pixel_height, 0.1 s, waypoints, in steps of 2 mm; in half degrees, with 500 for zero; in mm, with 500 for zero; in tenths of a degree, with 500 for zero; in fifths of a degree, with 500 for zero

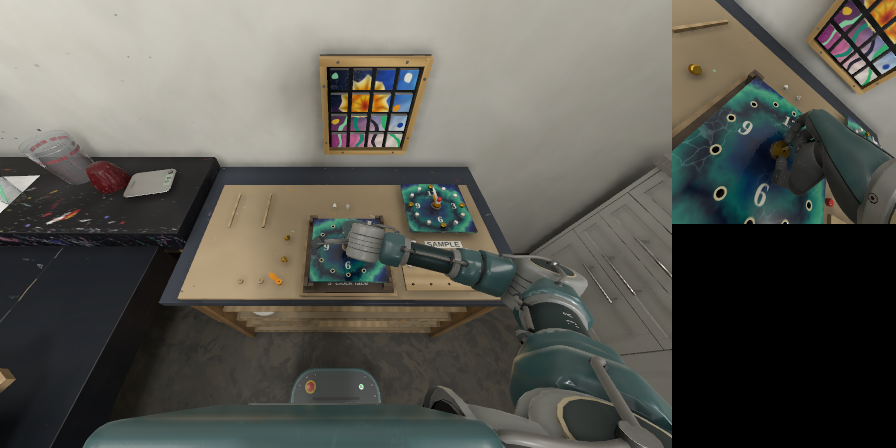R 38 596 347, -1 100 0, -4 0 100, 12, tips 17 28 107, 17 65 108, 6 45 63, -10 42 56, -22 42 51. Base. Head 0 54. Camera 1454, 0 81 59, 100 0 0

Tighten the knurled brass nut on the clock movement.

R348246428500535499488t503513494i502487494m500500500r500500500l501499501 B500500500
